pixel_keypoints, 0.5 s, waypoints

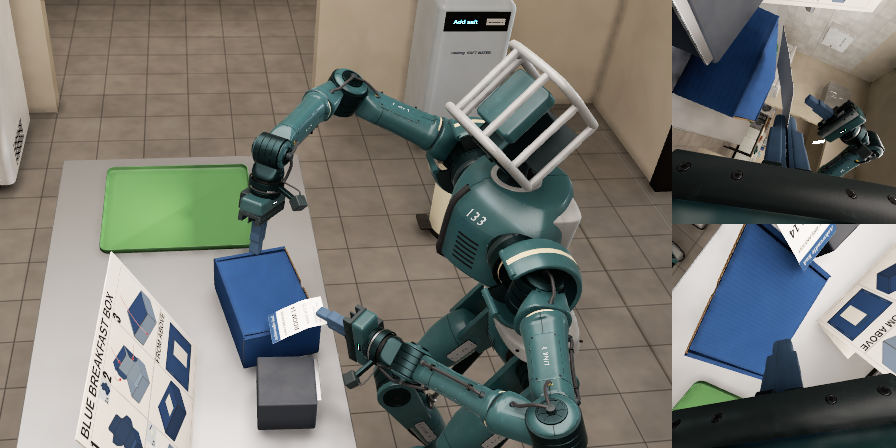R -161 46 1709, -19 89 42, -38 32 -86, 0. L -23 177 1644, -76 -35 54, -12 -75 -65, 0. Base. Camera 2171, 7 -78 -63

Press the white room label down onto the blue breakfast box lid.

R428452500 L513608554463574547464582545 B500500500
